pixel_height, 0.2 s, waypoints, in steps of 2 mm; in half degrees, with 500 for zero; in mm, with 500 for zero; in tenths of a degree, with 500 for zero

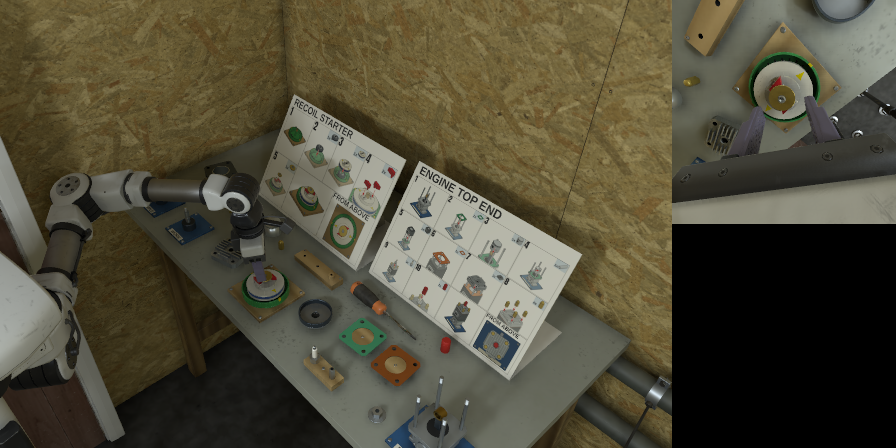R -175 958 989, 9 99 7, 13 6 -99, 50. Base. Camera 1886, 0 64 77, 100 0 0

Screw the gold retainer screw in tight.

R249263477524500472500
